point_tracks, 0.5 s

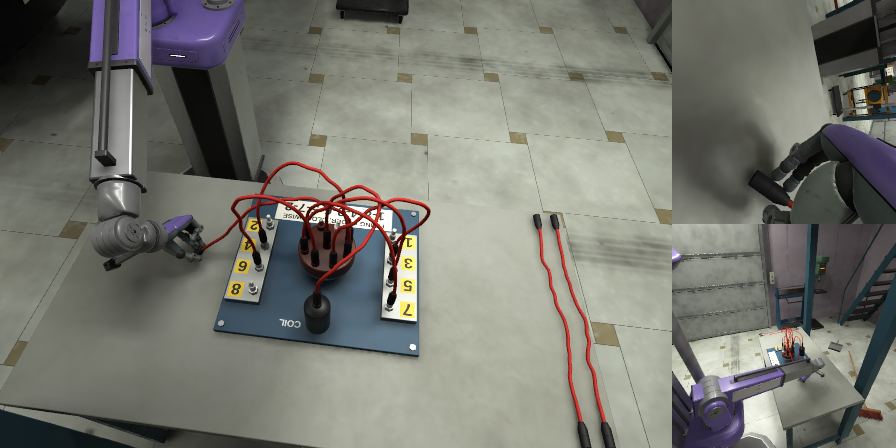R -328 64 929, 50 55 67, -17 -69 70, 23, tips 15 29 122, 24 68 123, 6 66 122, -8 31 78, -18 32 70. Base. Camera 823, 2 -57 -82
0: (155.5, 221.8, 0.849)
1: (195.6, 256.8, 0.914)
2: (197.0, 243.4, 0.944)
3: (0.015, 0.029, 0.122)
4: (0.024, 0.068, 0.123)
5: (0.006, 0.066, 0.122)
6: (-0.008, 0.031, 0.078)
7: (-0.018, 0.032, 0.070)
base: (0.000, 0.000, 0.000)

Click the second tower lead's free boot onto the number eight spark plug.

0: (155.5, 221.8, 0.849)
1: (195.8, 254.7, 0.919)
2: (196.7, 245.3, 0.940)
3: (0.015, 0.037, 0.122)
4: (0.024, 0.064, 0.123)
5: (0.006, 0.059, 0.123)
